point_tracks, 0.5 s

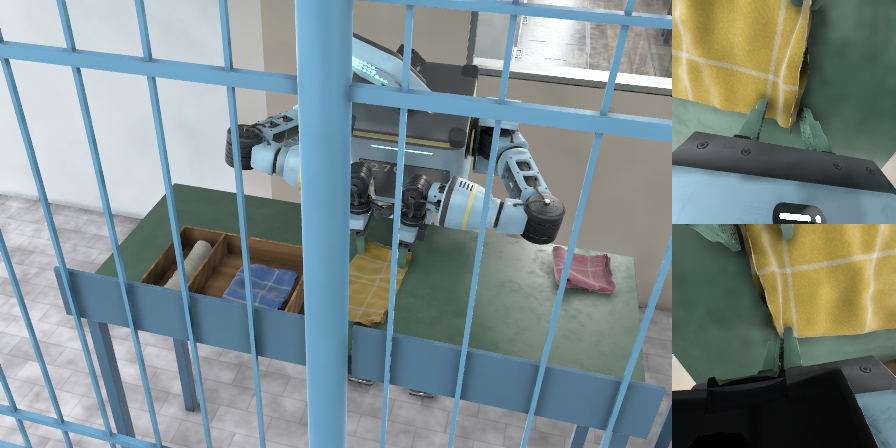R 70 60 1897, 8 83 55, -27 55 -79, 3. L 181 90 1881, -9 82 57, 33 -51 79, 46. Base. Camera 1170, 0 -82 -58
0: (358.5, 207.8, 1.831)
1: (362.1, 243.2, 1.906)
2: (360.0, 248.0, 1.888)
10: (409.8, 220.0, 1.813)
11: (406.1, 250.3, 1.907)
12: (399.8, 264.0, 1.855)
base: (0.000, 0.000, 0.000)

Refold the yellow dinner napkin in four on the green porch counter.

0: (358.4, 207.9, 1.831)
1: (361.9, 243.5, 1.905)
2: (360.1, 247.8, 1.889)
10: (409.7, 221.8, 1.812)
11: (404.8, 253.6, 1.900)
12: (400.0, 264.4, 1.859)
